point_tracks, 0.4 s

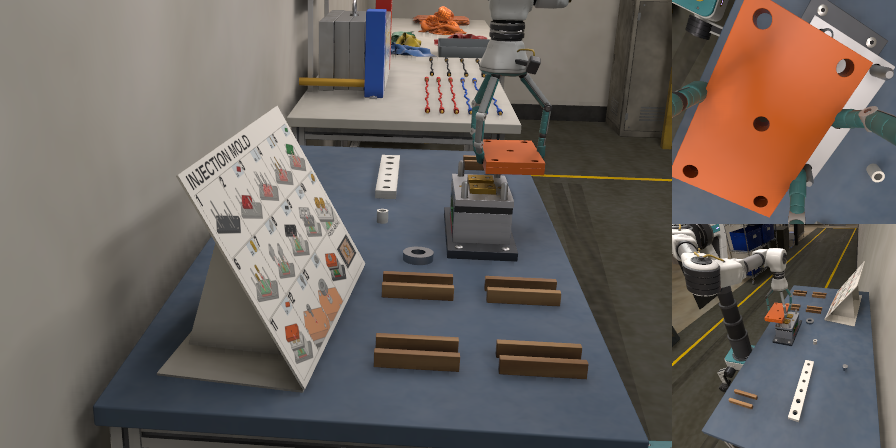R 293 -129 1522, -1 94 33, -100 -4 9, 95, tips 0 -74 199, 32 31 200, -29 32 199. Base. Camera 532, 1 -94 -33
0: (501.8, 85.9, 1.483)
1: (529.0, 153.1, 1.517)
2: (464.7, 150.8, 1.528)
3: (0.000, -0.074, 0.199)
4: (0.032, 0.031, 0.200)
5: (-0.029, 0.032, 0.199)
base: (0.000, 0.000, 0.000)

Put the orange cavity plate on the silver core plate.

0: (475.6, 88.1, 1.470)
1: (499.5, 155.7, 1.504)
2: (443.4, 153.7, 1.514)
3: (0.000, -0.022, 0.195)
4: (0.027, -0.011, 0.194)
5: (-0.025, -0.012, 0.193)
